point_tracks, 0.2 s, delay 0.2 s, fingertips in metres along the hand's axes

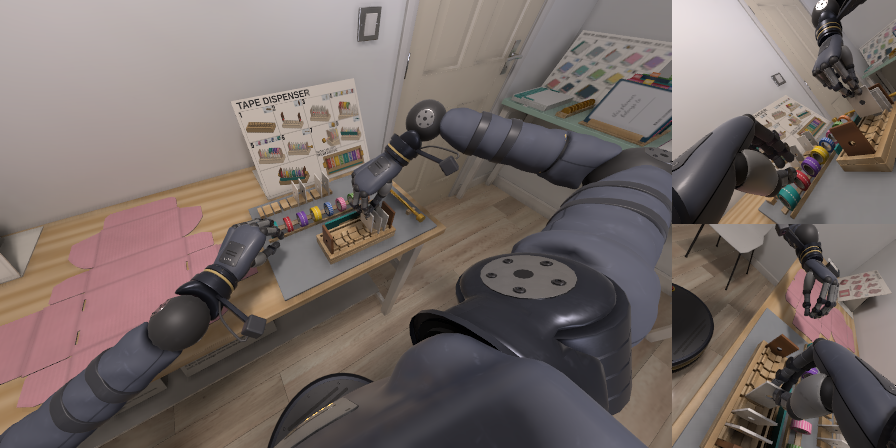R 77 -34 546, -4 60 80, -90 34 -29, 0, tips 15 40 124, 24 52 125, 7 53 125, -10 42 56, -22 42 51. L -132 37 494, 26 -3 97, -24 97 10, 5, tips 15 -36 125, 21 -57 125, 4 -57 126, -13 -58 122, -28 -59 109. Base. Head -34 49. Camera 514, 0 -66 -75
0: (375.8, 170.2, 0.450)
1: (370.2, 207.7, 0.549)
2: (363.2, 210.3, 0.543)
3 thumb: (0.015, 0.040, 0.124)
4 index: (0.024, 0.052, 0.125)
5 middle: (0.007, 0.053, 0.125)
6 ring: (-0.010, 0.042, 0.056)
7 little: (-0.022, 0.042, 0.051)
10: (238.6, 247.0, 0.379)
11: (274.0, 245.1, 0.496)
12: (276.5, 234.1, 0.493)
13 thumb: (0.015, -0.036, 0.125)
14 index: (0.021, -0.057, 0.125)
15 middle: (0.004, -0.057, 0.126)
16 ring: (-0.013, -0.058, 0.122)
17 little: (-0.028, -0.059, 0.109)
base: (0.000, 0.000, 0.000)
head: (-0.601, 0.848)

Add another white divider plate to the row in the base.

0: (375.5, 169.4, 0.452)
1: (369.8, 207.8, 0.550)
2: (362.7, 210.1, 0.544)
3 thumb: (0.017, 0.056, 0.118)
4 index: (0.022, 0.044, 0.122)
5 middle: (0.005, 0.046, 0.122)
6 ring: (-0.010, 0.042, 0.057)
10: (238.6, 247.1, 0.379)
11: (274.0, 245.0, 0.496)
12: (276.5, 234.2, 0.493)
13 thumb: (0.015, -0.037, 0.125)
15 middle: (0.004, -0.056, 0.125)
16 ring: (-0.012, -0.058, 0.122)
head: (-0.599, 0.848)
